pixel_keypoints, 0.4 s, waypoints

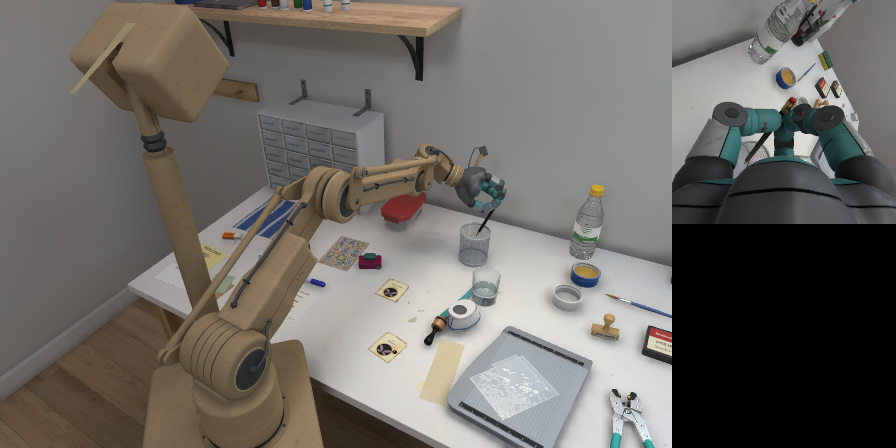R 434 -68 1329, 89 46 -1, -19 35 -92, 3, tips 0 -15 108, 9 5 110, -9 5 110. Camera 917, -8 -82 -56

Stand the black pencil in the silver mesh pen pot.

R613459522651487519652490525t500501499i496498496m504498496
